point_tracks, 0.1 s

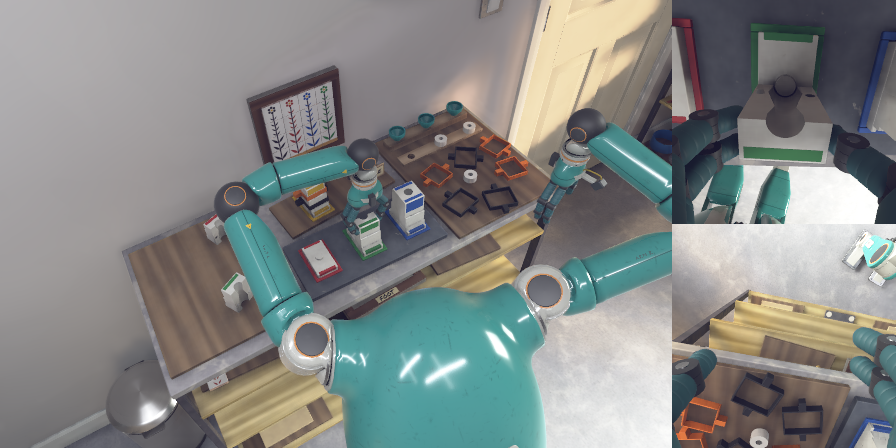R 528 -52 1204, 8 63 77, -73 57 -39, 99, tips 0 -59 145, 12 57 147, -12 57 147. L 79 -5 1301, 8 64 77, 89 -40 24, 52, tips 0 35 145, 12 -34 146, -12 -35 147. Base. Camera 1117, -8 -64 -77
0: (569.3, 165.5, 1.112)
1: (568.9, 188.1, 1.227)
2: (541.3, 215.4, 1.181)
3: (0.000, -0.059, 0.145)
4: (0.012, 0.057, 0.147)
5: (-0.012, 0.057, 0.147)
10: (363.9, 189.1, 1.209)
11: (377.6, 215.5, 1.310)
12: (353.3, 226.7, 1.293)
13: (0.000, 0.035, 0.145)
14: (0.012, -0.034, 0.146)
15: (-0.012, -0.035, 0.147)
base: (0.000, 0.000, 0.000)

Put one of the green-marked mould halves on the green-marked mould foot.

0: (569.4, 165.6, 1.111)
1: (569.0, 188.0, 1.227)
2: (541.3, 215.5, 1.181)
10: (363.8, 188.8, 1.209)
11: (375.1, 216.5, 1.308)
12: (355.8, 225.3, 1.294)
13: (0.000, 0.010, 0.138)
14: (0.012, -0.015, 0.142)
15: (-0.012, -0.016, 0.143)
